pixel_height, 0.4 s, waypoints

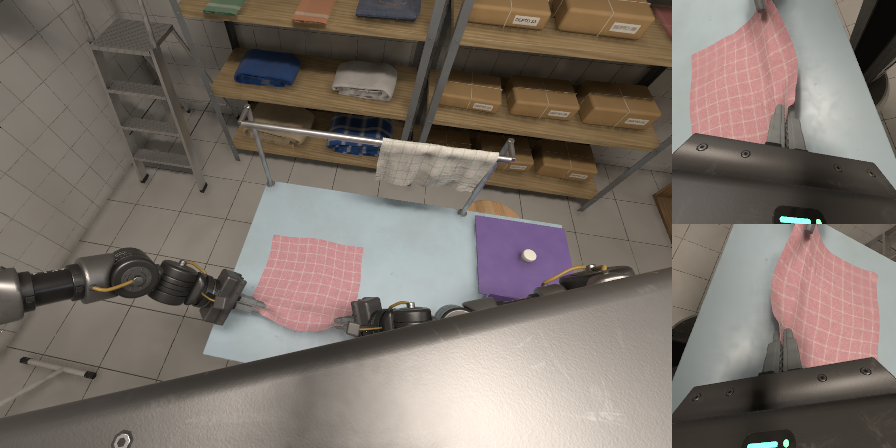R 12 747 160, -64 74 21, -18 -41 90, 2. L -188 745 197, 68 74 -4, -49 41 -77, 2. Base. Head -12 60. Camera 796, 0 87 50, 100 0 0

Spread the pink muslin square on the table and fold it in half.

R338337025494501497500 L256321025496499505499 B500500500 E499500
